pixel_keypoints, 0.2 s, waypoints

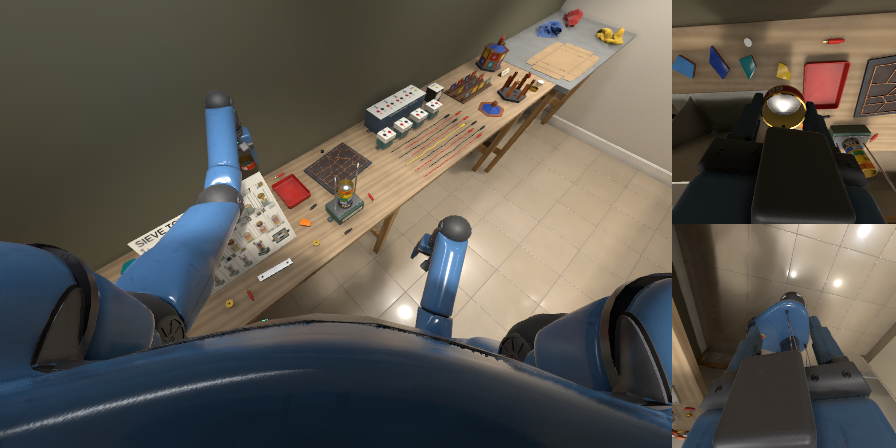R 309 123 779, 0 49 87, 88 41 -23, 69. L -333 -231 832, -1 49 87, 90 -38 22, 58. Base. Camera 840, 0 -48 -88

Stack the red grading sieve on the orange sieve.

R601530500 L416360505435397499418403509
